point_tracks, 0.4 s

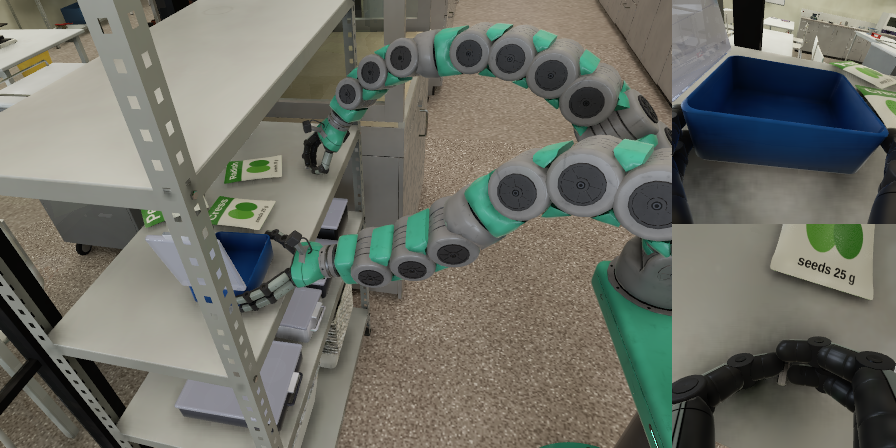R -68 -149 1202, -49 64 59, -33 -76 56, 0, tips 0 -9 129, 12 3 129, -12 9 131. L -156 85 885, -92 11 37, 18 -71 68, 126, tips 0 87 138, 12 -82 142, -12 -83 141. Camera 643, -8 -77 -63
0: (331.3, 131.2, 1.132)
1: (310.2, 168.8, 1.197)
2: (307.9, 163.5, 1.208)
3: (0.000, -0.009, 0.129)
4: (0.012, 0.003, 0.129)
5: (-0.012, 0.009, 0.131)
10: (310.6, 261.9, 0.841)
11: (265.0, 239.0, 0.934)
12: (242.2, 298.2, 0.835)
13: (0.000, 0.087, 0.138)
14: (0.012, -0.082, 0.142)
15: (-0.012, -0.083, 0.141)

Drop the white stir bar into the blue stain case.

0: (327.6, 135.8, 1.090)
1: (300.4, 172.5, 1.147)
2: (298.5, 166.9, 1.158)
3: (0.000, -0.007, 0.128)
4: (0.012, 0.004, 0.130)
5: (-0.012, 0.005, 0.129)
10: (310.5, 261.9, 0.841)
11: (265.0, 238.9, 0.934)
12: (242.1, 298.2, 0.836)
13: (0.000, 0.078, 0.142)
14: (0.012, -0.075, 0.145)
15: (-0.012, -0.074, 0.145)
